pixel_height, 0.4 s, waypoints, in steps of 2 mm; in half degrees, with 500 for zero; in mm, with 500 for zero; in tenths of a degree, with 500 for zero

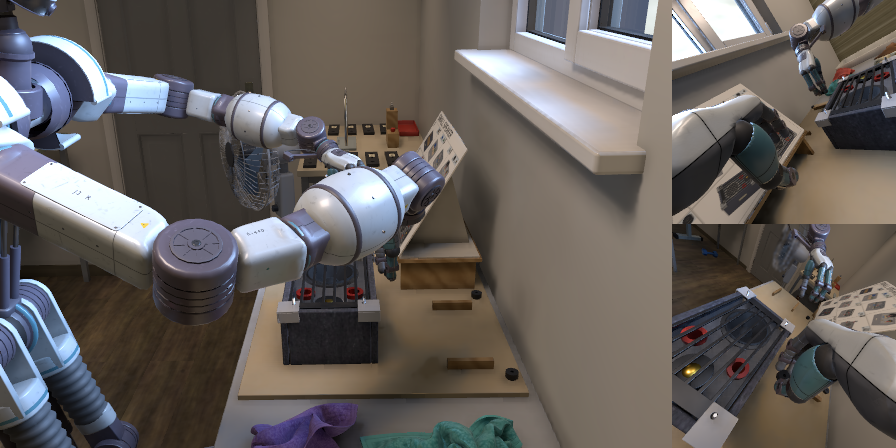R 96 573 1202, 0 100 -1, -13 1 99, 15, tips 22 40 153, 33 75 155, 9 77 155. L 43 554 1541, 31 88 -35, -57 47 67, 58, tips 22 -18 153, 34 -97 155, 9 -97 155. Base. Camera 1588, -1 37 93, 100 3 0

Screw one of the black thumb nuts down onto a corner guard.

R368228556500474501485t501512497i499495499m500493498 L357204517500500500499t500500500i500500500 B500500500
